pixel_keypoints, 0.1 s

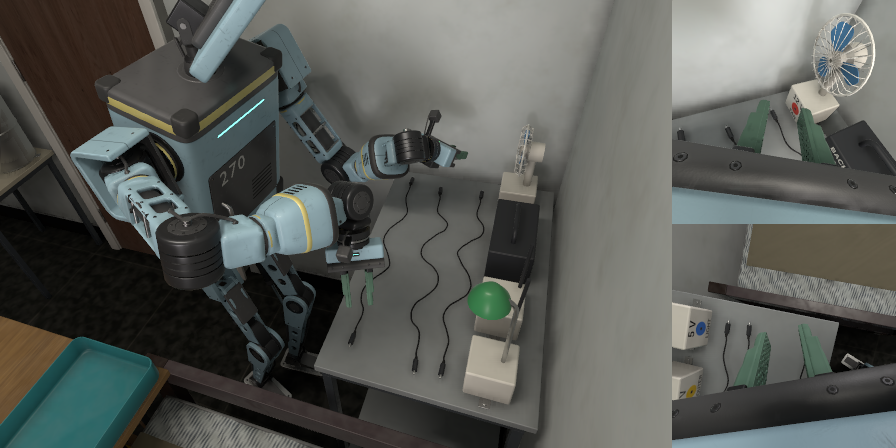R 47 152 977, 11 95 30, -99 11 2, 32. L 329 -195 1308, 73 -5 68, 61 49 -62, 32. Base. Camera 1818, -9 -72 -68

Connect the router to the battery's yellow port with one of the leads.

R516528500 L593388500627397500612386500 B529484563
